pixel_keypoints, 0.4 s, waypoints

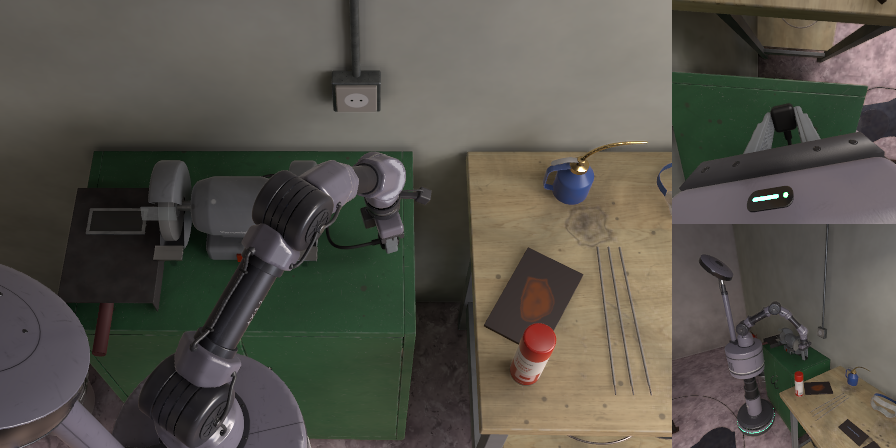R 109 30 1880, 11 45 89, 27 84 -46, 35. Camera 1763, -4 -47 -88

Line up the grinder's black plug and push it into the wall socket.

R544482485556488484562502494
